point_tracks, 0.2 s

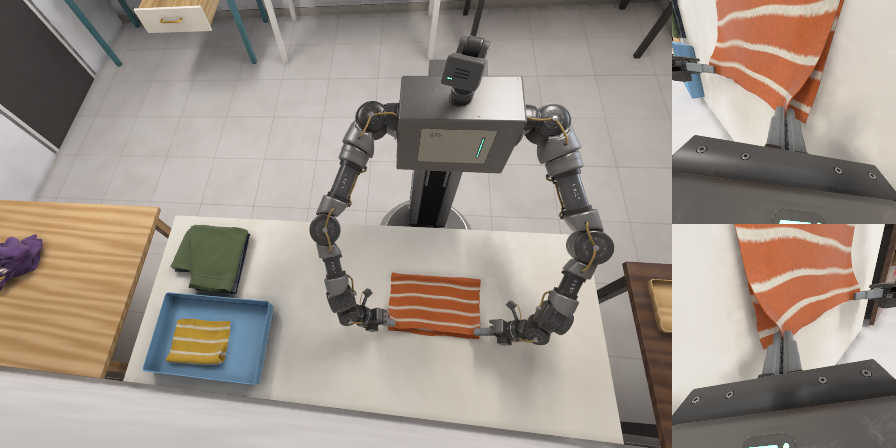R 204 367 1393, 80 33 51, 60 -37 -71, 2. L 508 386 1342, -63 25 73, 75 44 50, 2. Base. Camera 2270, -12 -42 -90
0: (365.6, 315.8, 1.332)
1: (388.0, 322.8, 1.401)
2: (392.2, 321.8, 1.386)
10: (510.3, 329.7, 1.255)
11: (479.2, 332.2, 1.348)
12: (475.8, 330.3, 1.337)
base: (0.000, 0.000, 0.000)

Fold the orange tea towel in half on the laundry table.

0: (366.0, 317.6, 1.335)
1: (388.4, 324.4, 1.404)
2: (392.2, 323.6, 1.389)
10: (509.4, 331.5, 1.258)
11: (478.7, 333.8, 1.352)
12: (475.5, 332.3, 1.342)
